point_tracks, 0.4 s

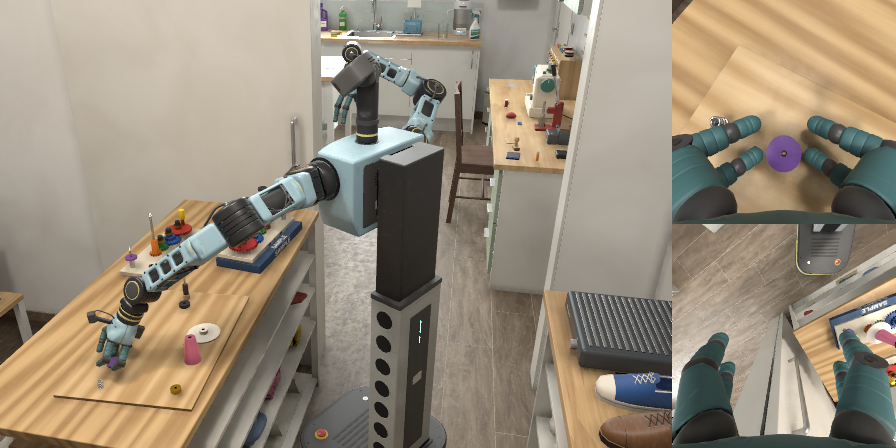R 56 -386 2143, 1 90 43, -67 33 -67, 112, tips 19 -66 131, 19 66 131, -19 66 131, -19 -66 131. L -573 343 1493, -50 84 22, -33 -41 85, 40, tips 19 28 113, 19 -28 112, -19 -29 113, -19 29 113. Base. Camera 979, -1 -90 -43
0: (350.9, 80.9, 2.091)
1: (362.6, 110.9, 2.187)
2: (338.5, 118.6, 2.099)
3: (0.019, -0.066, 0.131)
4: (0.019, 0.066, 0.131)
5: (-0.019, 0.066, 0.131)
6: (-0.019, -0.066, 0.131)
10: (124.3, 322.3, 1.467)
11: (103.9, 353.9, 1.518)
12: (103.9, 368.7, 1.467)
13: (0.019, 0.028, 0.113)
14: (0.019, -0.028, 0.112)
15: (-0.019, -0.029, 0.113)
16: (-0.019, 0.029, 0.113)
base: (0.000, 0.000, 0.000)

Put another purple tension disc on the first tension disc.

0: (350.9, 80.9, 2.092)
1: (362.6, 111.0, 2.187)
2: (338.5, 118.5, 2.099)
10: (124.4, 322.6, 1.468)
11: (104.0, 355.0, 1.516)
12: (104.0, 368.2, 1.471)
13: (0.019, 0.024, 0.110)
14: (0.019, -0.024, 0.110)
15: (-0.019, -0.025, 0.110)
16: (-0.019, 0.025, 0.110)
